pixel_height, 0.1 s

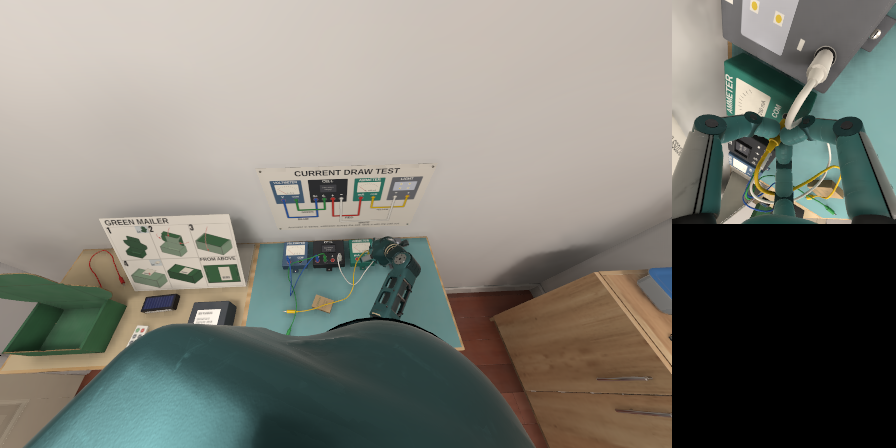R 130 793 409, -36 90 26, -13 23 -96, 5, tips 0 -14 137, 4 2 131, -13 7 137. Base. Head 31 54. Camera 847, 0 81 58, 100 0 0

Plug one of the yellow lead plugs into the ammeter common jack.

R368256053487500482515t500496500i513507506m497502500 B500500500 E500500
